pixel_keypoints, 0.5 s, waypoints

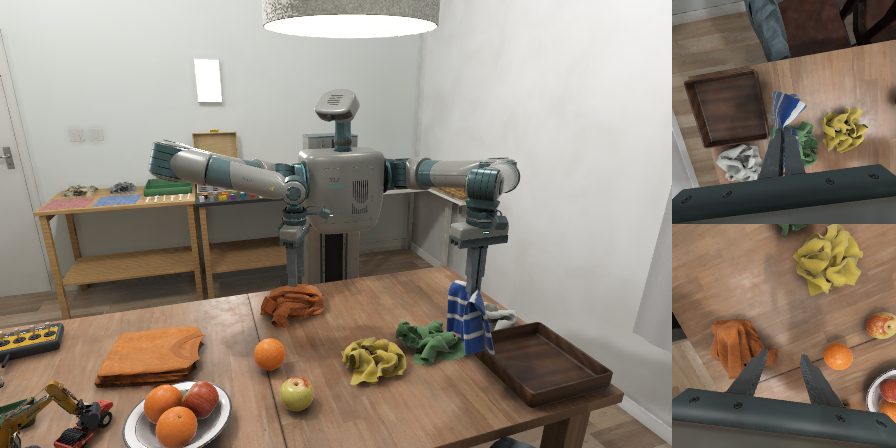R -114 154 1195, 0 95 32, -22 31 -93, 60. L 335 156 1006, 1 95 31, -96 10 -28, 4. Base. Camera 712, 0 -95 -32

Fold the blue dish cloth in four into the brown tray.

R459520499 L640526499630596498640593500 B500500500
